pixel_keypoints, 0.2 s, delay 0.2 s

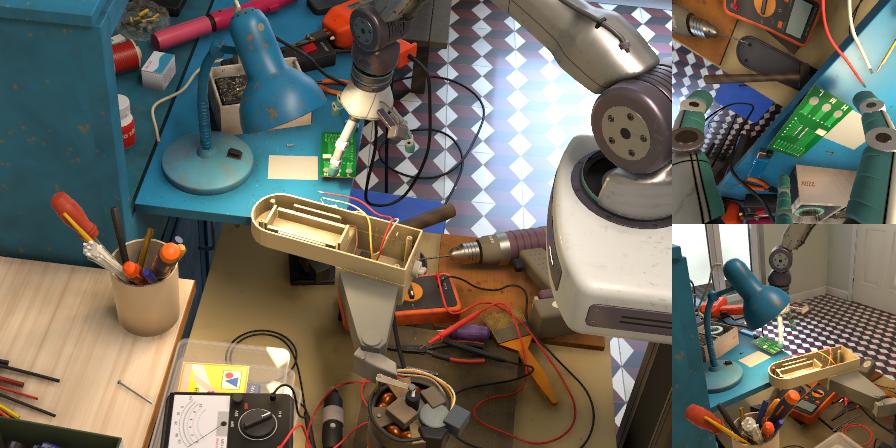R 35 -122 1694, -11 67 74, -99 -9 -7, 119, tips 0 -76 119, 65 37 119, -65 37 119. Camera 1103, 4 -73 -68

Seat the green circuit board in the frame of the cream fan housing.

R531298506t500507504i499499502m501499502
